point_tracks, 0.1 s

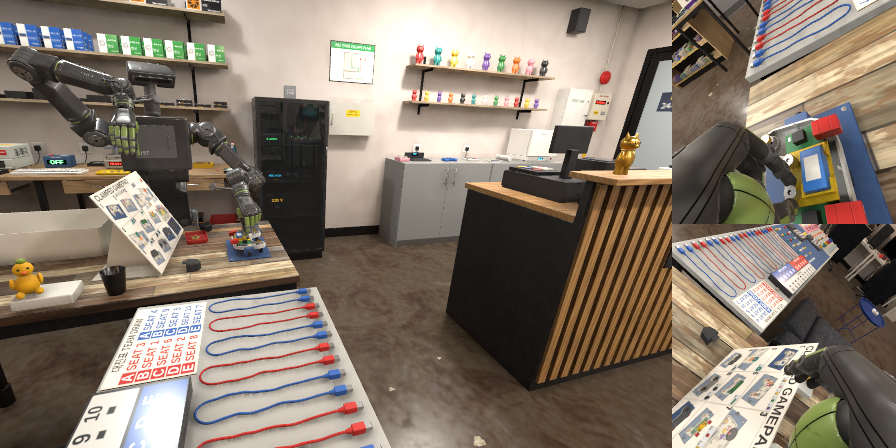R -715 -264 1106, -4 95 32, 41 31 -86, 96, tips 15 -12 123, 21 106 124, 4 106 125, -13 107 122, -28 104 102. L -349 30 1226, -4 95 32, -64 -28 72, 1, tips 12 -36 124, 19 -59 125, 7 -45 63, -10 -41 57, -22 -42 51. Base. Camera 1244, 4 -95 -32
0: (126.2, 111.9, 1.067)
1: (134.2, 146.4, 1.156)
2: (129.5, 149.9, 1.056)
3: (0.015, -0.012, 0.123)
4: (0.021, 0.106, 0.124)
5: (0.004, 0.106, 0.125)
6: (-0.013, 0.107, 0.122)
7: (-0.028, 0.104, 0.102)
10: (244.0, 201.0, 1.187)
11: (244.4, 229.9, 1.234)
12: (246.7, 231.6, 1.218)
13: (0.012, -0.036, 0.124)
14: (0.019, -0.059, 0.125)
15: (0.007, -0.045, 0.063)
16: (-0.010, -0.041, 0.057)
17: (-0.022, -0.042, 0.051)
base: (0.000, 0.000, 0.000)

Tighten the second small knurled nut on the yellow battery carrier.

0: (126.1, 112.0, 1.067)
1: (134.2, 146.4, 1.155)
2: (129.5, 149.9, 1.056)
10: (244.0, 200.9, 1.187)
11: (244.2, 229.8, 1.235)
12: (246.9, 231.6, 1.217)
13: (0.012, -0.033, 0.123)
14: (0.018, -0.062, 0.125)
15: (0.007, -0.044, 0.064)
17: (-0.021, -0.041, 0.052)
